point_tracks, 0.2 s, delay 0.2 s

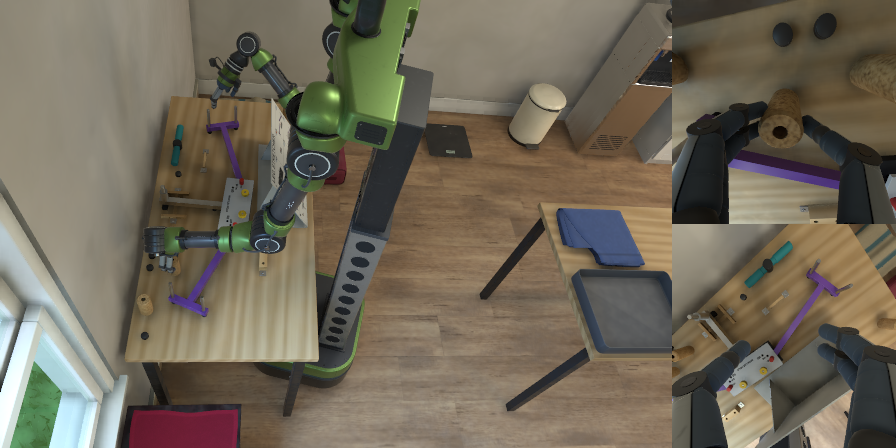R -396 -440 1824, -36 40 84, 52 -67 54, 71, tips 0 -45 146, 12 44 147, -12 43 147. L -550 125 1758, -16 59 79, 19 -76 62, 32, tips 0 24 144, 12 -25 146, -12 -25 147. Base. Camera 2446, 15 -57 -81
0: (228.0, 74.9, 1.723)
1: (213.2, 104.0, 1.799)
2: (229.8, 90.0, 1.848)
3: (0.000, -0.045, 0.146)
4: (0.012, 0.044, 0.147)
5: (-0.012, 0.043, 0.147)
10: (168.3, 240.0, 1.663)
11: (174.6, 254.1, 1.774)
12: (168.6, 266.5, 1.742)
13: (0.000, 0.024, 0.144)
14: (0.012, -0.025, 0.146)
15: (-0.012, -0.025, 0.147)
base: (0.000, 0.000, 0.000)

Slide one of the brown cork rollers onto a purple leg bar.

0: (228.1, 74.9, 1.723)
1: (213.2, 104.0, 1.799)
2: (229.9, 90.0, 1.848)
3: (0.000, -0.044, 0.146)
5: (-0.012, 0.044, 0.147)
10: (168.5, 235.6, 1.600)
11: (173.3, 252.4, 1.706)
12: (171.4, 261.9, 1.683)
13: (0.000, -0.008, 0.128)
14: (0.012, 0.001, 0.136)
15: (-0.012, 0.003, 0.135)
